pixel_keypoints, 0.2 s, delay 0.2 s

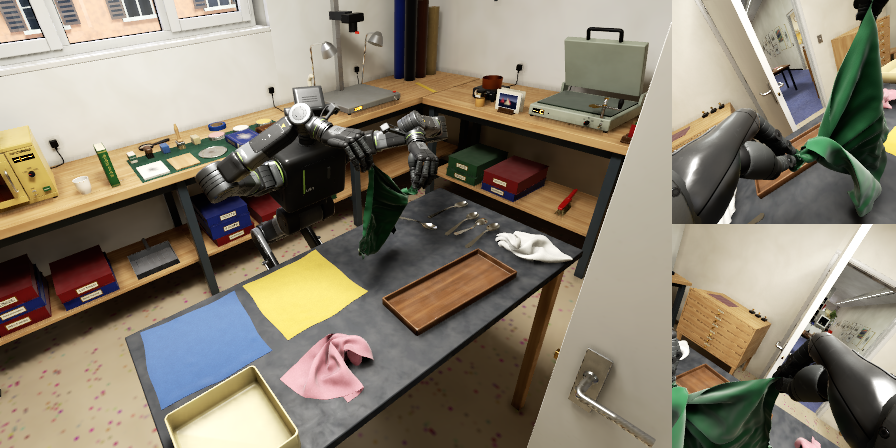R 87 -163 1080, 57 79 24, 57 -16 -81, 0, tips 13 44 125, 22 49 125, 5 50 125, -12 48 122, -28 49 109. L 247 -121 1230, -9 99 11, -31 -13 94, 0, tips 17 -40 125, 23 -52 126, 6 -47 125, -13 -47 122, -27 -49 109. Base. Camera 823, -8 -84 -54

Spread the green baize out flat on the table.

R508341503532397498536394498t506535481i497479489m500490495r500500500l500501500 L585395509574452508577453508t503462480i495523489m499509495r500499500l500499500 B500500500
